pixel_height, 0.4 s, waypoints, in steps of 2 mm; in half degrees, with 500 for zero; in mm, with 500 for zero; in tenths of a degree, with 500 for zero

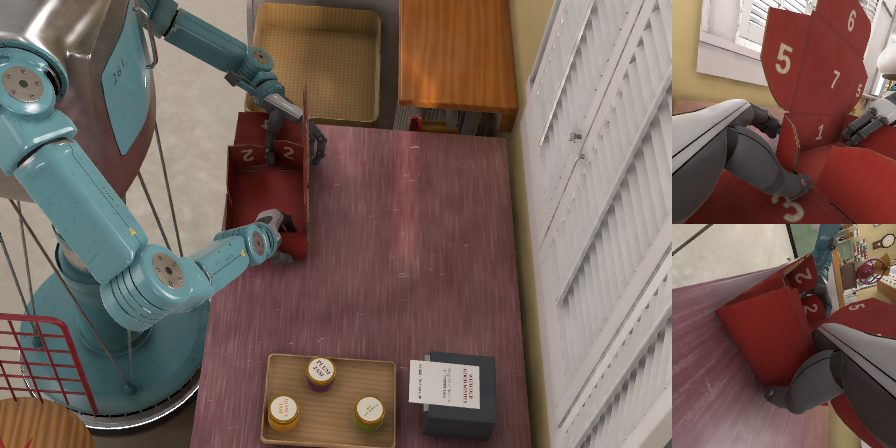R 0 1432 975, 48 88 6, -1 -6 100, 18, tips 18 32 124, 21 65 125, 4 64 124. L -7 1430 1191, -6 46 -89, -91 34 23, 68, tips 18 -14 125, 21 -93 125, 4 -102 123. Base. Camera 2224, 5 81 59, 100 -6 0

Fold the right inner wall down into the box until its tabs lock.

R288250396500497500499t499500500i500499500m499498499 L287158397500500500492t497505500i500507501m500513503 B500500500
